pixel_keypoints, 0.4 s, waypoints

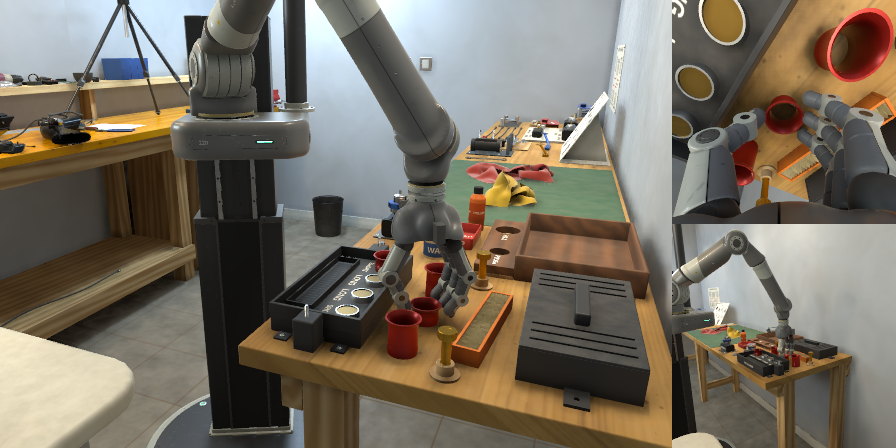R 151 127 912, 4 95 31, 98 -10 18, 50, tips 0 -37 177, 30 32 178, 0 36 179, -30 32 178. Base. Camera 440, 0 -95 -30

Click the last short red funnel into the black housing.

R588510500569613501606605500t500502499i500487500m500498499r500487500 B500500500
